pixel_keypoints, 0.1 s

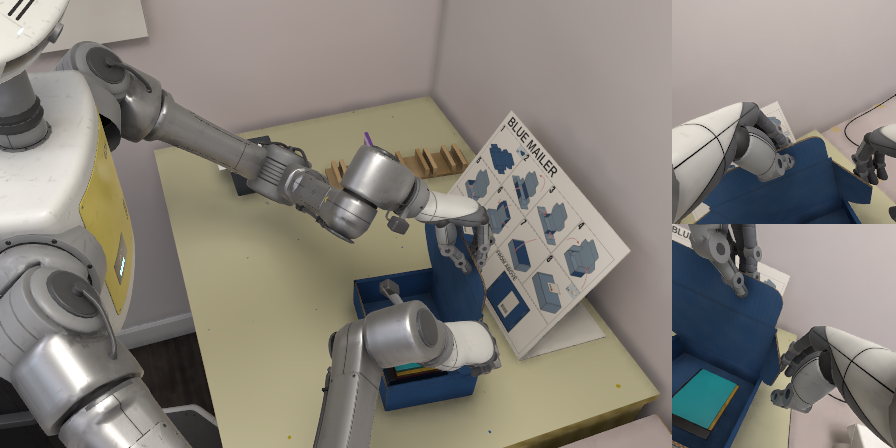R 191 213 1043, 1 51 86, 98 -18 10, 29, tips 15 28 135, 25 72 135, 6 73 136, -11 74 131. L 220 65 1065, 29 81 51, -94 34 0, 0, tips 17 -42 133, 25 -55 135, 7 -56 134, -11 -56 131. Base. Camera 1074, 1 -71 -71

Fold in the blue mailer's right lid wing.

R626658503601698506627689505t500500500i499494498r500499500 L620471504628564504640558504t501469485i495518491m499507497r500506497 B500500500
